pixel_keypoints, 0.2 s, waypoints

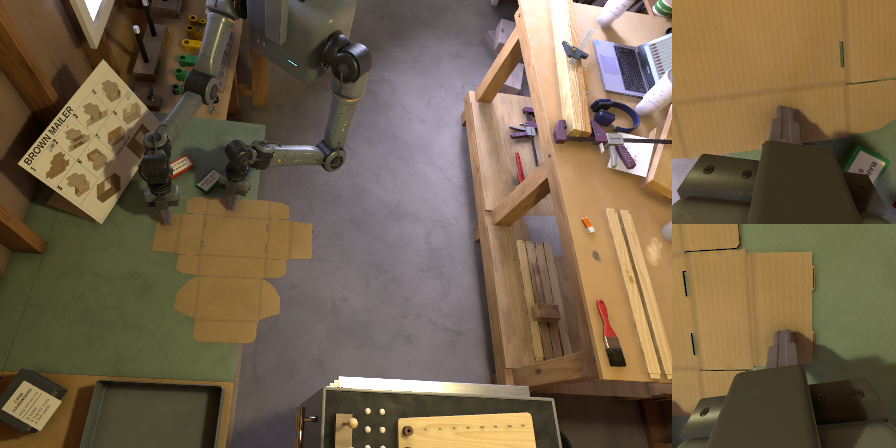R -552 -14 1437, -9 75 66, -98 6 -21, 0. L -353 -63 1493, -25 74 63, -95 -32 0, 0. Base. Camera 2238, 15 -43 -89

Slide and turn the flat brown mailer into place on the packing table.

R326447506338491506328491505 L399423514392462515398465515 B500500499
